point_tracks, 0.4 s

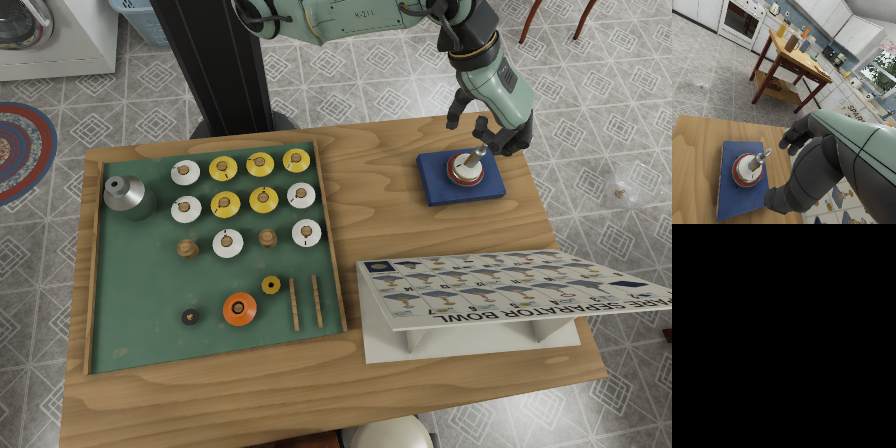R 247 -161 627, -5 35 93, 89 45 -12, 68, tips 19 13 149, 31 99 150, 8 99 150, -13 48 80. Base. Camera 707, 6 -35 -94
0: (511.7, 81.3, 0.515)
1: (453.2, 120.4, 0.633)
2: (500.1, 141.5, 0.622)
3: (0.019, 0.013, 0.149)
4: (0.031, 0.099, 0.150)
5: (0.008, 0.099, 0.150)
6: (-0.013, 0.048, 0.080)
base: (0.000, 0.000, 0.000)

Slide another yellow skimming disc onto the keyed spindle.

0: (441.6, 98.8, 0.524)
1: (396.7, 132.8, 0.642)
2: (440.9, 156.4, 0.631)
3: (0.019, 0.012, 0.149)
4: (0.031, 0.100, 0.150)
5: (0.008, 0.100, 0.150)
